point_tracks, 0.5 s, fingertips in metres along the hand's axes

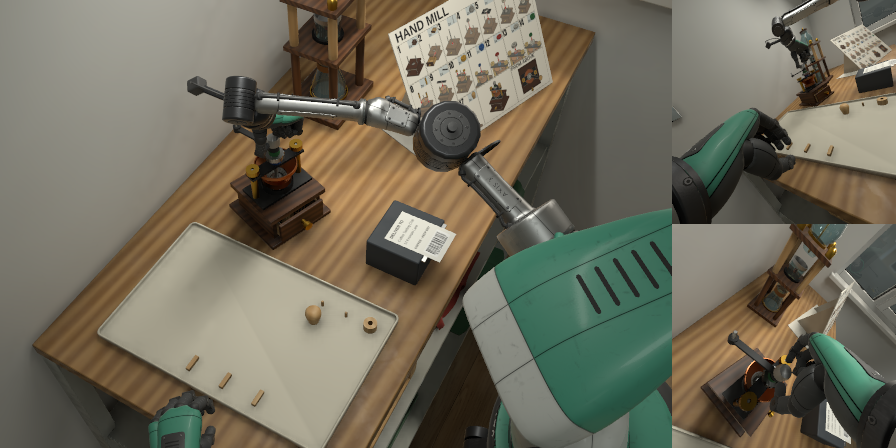R -116 -151 1349, -1 62 79, 48 -69 54, 20, tips 17 23 107, 17 72 108, 7 44 71, -10 41 60, -22 40 56. L -194 298 1092, 14 10 99, 21 97 -13, 16, tips 15 -32 124, 21 -62 125, 4 -62 125, -13 -63 122, -28 -65 109. Base. Camera 2004, -1 -63 -78
0: (268.9, 93.5, 1.255)
1: (267.4, 149.0, 1.338)
2: (278.7, 135.7, 1.360)
3 thumb: (0.017, 0.023, 0.107)
4 index: (0.017, 0.072, 0.108)
5 middle: (0.007, 0.044, 0.071)
6 ring: (-0.010, 0.041, 0.060)
7 little: (-0.022, 0.040, 0.056)
10: (178.7, 434.8, 0.974)
11: (208.7, 432.1, 1.090)
12: (204.3, 408.3, 1.094)
13 thumb: (0.015, -0.032, 0.124)
14 index: (0.021, -0.062, 0.125)
15 middle: (0.004, -0.062, 0.125)
16 ring: (-0.013, -0.063, 0.122)
17 little: (-0.028, -0.065, 0.109)
base: (0.000, 0.000, 0.000)

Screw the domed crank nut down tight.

0: (268.2, 90.3, 1.255)
1: (273.5, 147.1, 1.336)
2: (272.2, 132.2, 1.361)
4 index: (0.017, 0.071, 0.107)
5 middle: (0.007, 0.043, 0.075)
6 ring: (-0.010, 0.041, 0.064)
7 little: (-0.022, 0.040, 0.058)
13 thumb: (0.015, -0.031, 0.124)
15 middle: (0.004, -0.063, 0.125)
17 little: (-0.028, -0.064, 0.109)
